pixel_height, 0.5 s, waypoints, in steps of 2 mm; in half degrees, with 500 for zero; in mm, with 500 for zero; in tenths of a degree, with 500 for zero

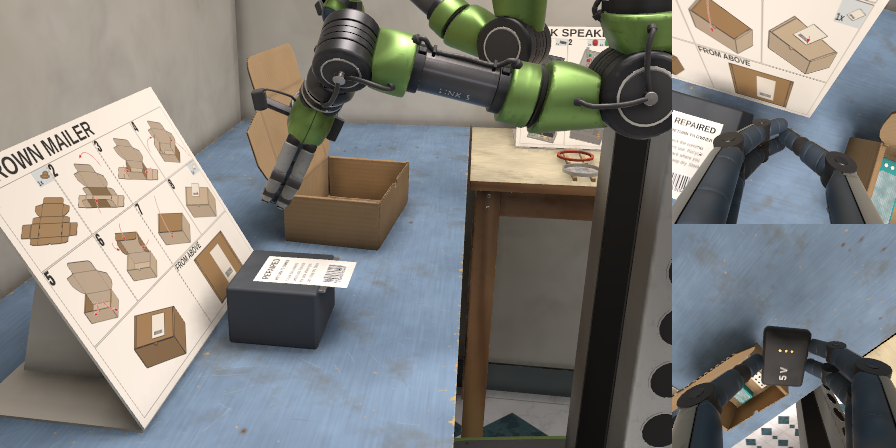R 12 230 1457, -1 100 0, 75 1 66, 43, tips 0 -29 144, 12 33 146, -12 28 146. L -84 321 969, -42 91 -1, -2 0 100, 0, tips 0 3 144, 12 -5 146, -12 -5 146. Base. Camera 1252, 0 35 94, 100 1 0

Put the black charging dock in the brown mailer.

R358081511500462499485t500528491i500476494m500475492 L276193466t500500500i500501500m500500500 B500500500
